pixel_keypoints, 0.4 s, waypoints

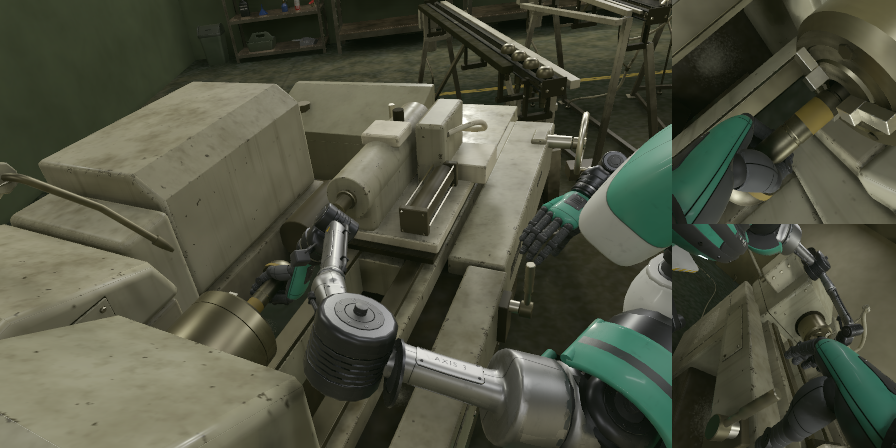R 432 63 1004, -38 83 41, -67 6 -74, 96, tips 15 -12 123, 21 106 124, 4 106 125, -13 107 122, -28 104 103. L -157 117 965, -89 7 44, -21 -93 -29, 0, tips 20 -54 118, 21 -63 127, 5 -36 99, -12 -94 122, -29 -92 108. Camera 778, -14 -82 -55

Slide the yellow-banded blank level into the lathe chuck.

R743471499718540499699549499t500500500i500499500m500499500l500500500 L471586488416583490419596489t501475483i500515496m500505494r500500500l502503501
